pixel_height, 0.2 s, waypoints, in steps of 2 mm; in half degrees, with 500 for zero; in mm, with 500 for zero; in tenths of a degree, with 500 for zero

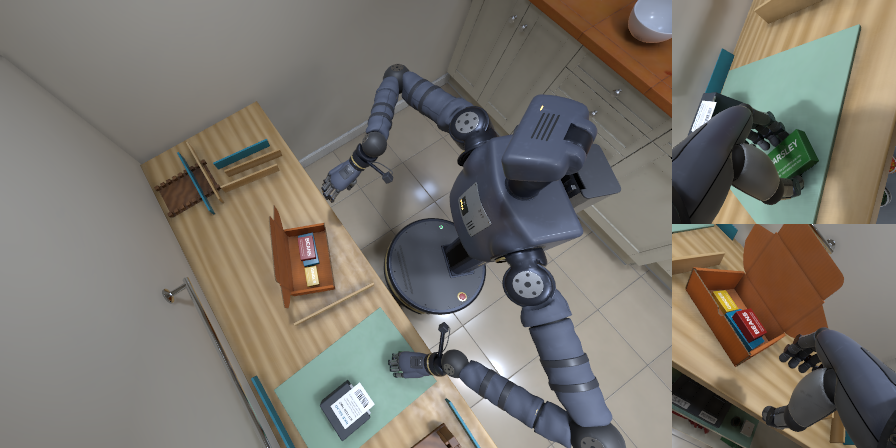R -34 1002 440, -16 99 -1, -80 -14 -58, 60, tips 15 9 125, 21 84 126, 4 84 126, -13 84 122, -28 87 110. L 176 1169 -107, -2 98 -21, 99 0 -10, 49, tips 15 -16 125, 21 -80 126, 4 -80 126, -12 -82 121, -28 -83 109. Base. Camera 1995, -5 95 31, 100 5 0

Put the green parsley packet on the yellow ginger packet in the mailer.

R339192496500500500501t500500500i500500500m500500500r500500500l500500500 L405361413500500500492t500496500i500505500m500506500r500505500l500505500 B500500500
